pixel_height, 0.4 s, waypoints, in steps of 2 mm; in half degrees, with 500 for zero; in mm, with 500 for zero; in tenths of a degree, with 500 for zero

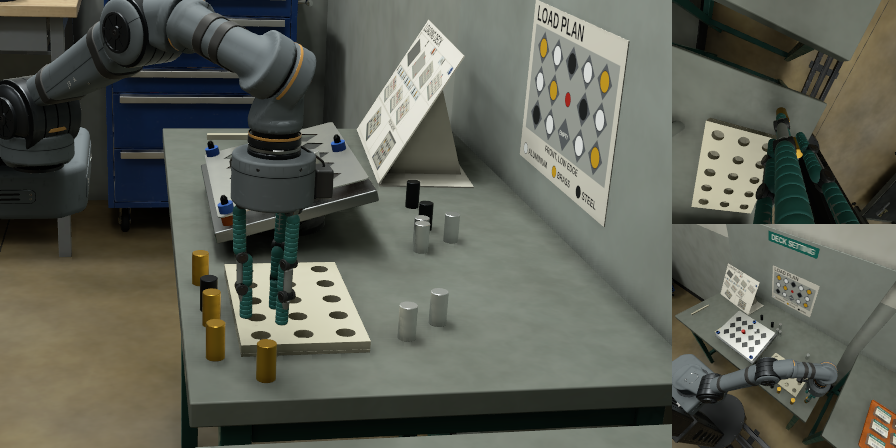R -59 563 1278, -1 100 0, -29 0 -96, 38. Base. Camera 1483, 2 33 94, 100 -5 0

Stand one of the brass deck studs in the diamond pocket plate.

R267347431499500499500
